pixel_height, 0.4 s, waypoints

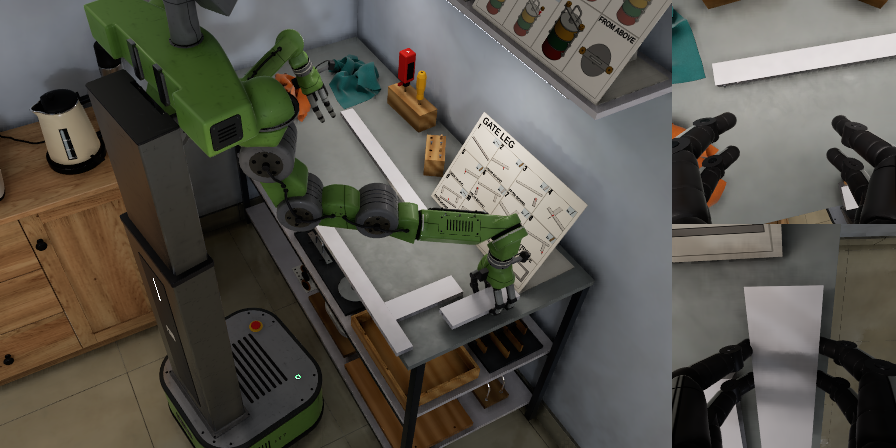R 384 1418 1065, 1 100 0, 45 0 -89, 52, tips 18 -33 146, 18 35 146, -18 35 146, -18 -33 145. L -50 1302 1722, 36 93 8, 22 0 -98, 90, tips 18 53 147, 18 -53 146, -18 -53 146, -18 52 147. Base. Camera 1463, -1 73 68, 100 1 0

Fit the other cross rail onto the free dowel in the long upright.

R456255083501509501485t500545477i500438460m500437459r500561461 L322105161500500500501t500500500i500500500m500500500r500500500 B500500500
